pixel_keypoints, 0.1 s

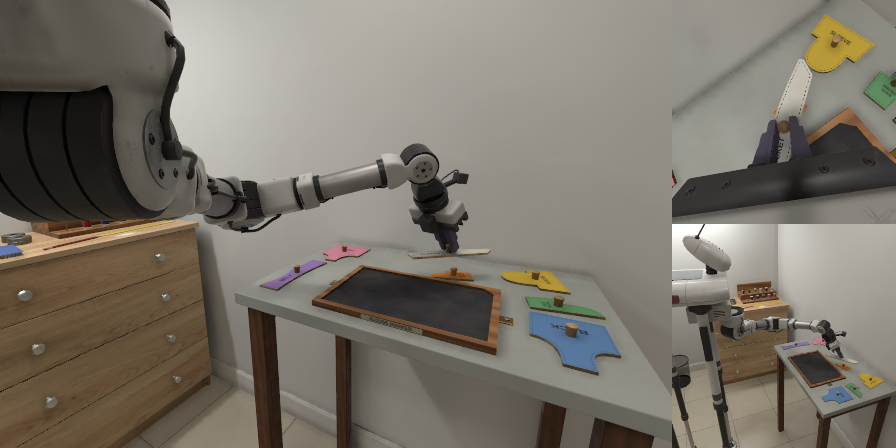R 263 49 695, 45 75 48, 58 16 -80, 16. Base. Camera 282, -1 -98 -21

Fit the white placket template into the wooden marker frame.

R606474437612534444621537464 B500500500
